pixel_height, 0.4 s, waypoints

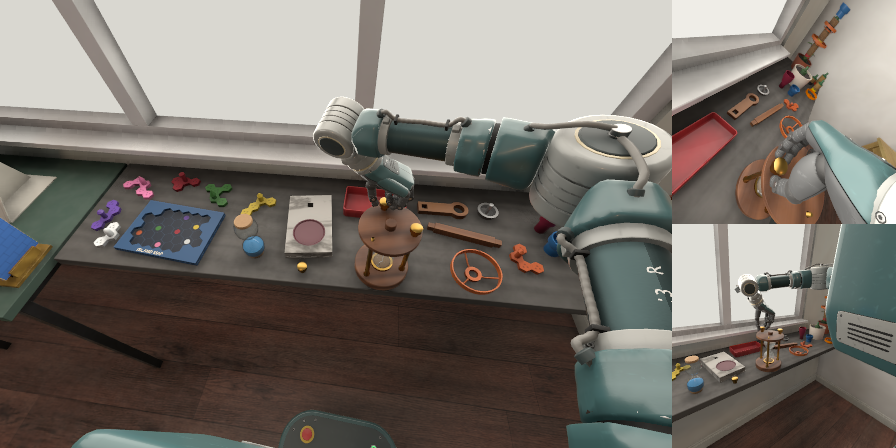R 109 469 413, -1 100 2, 100 1 0, 23, tips 15 24 124, 24 62 126, 6 61 126, -10 41 66, -22 39 60. Base. Camera 668, 0 80 60, 100 0 0

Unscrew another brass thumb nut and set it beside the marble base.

R386200199500414499481t501511498i499495498m500496498r500500498l501500498 B500500500
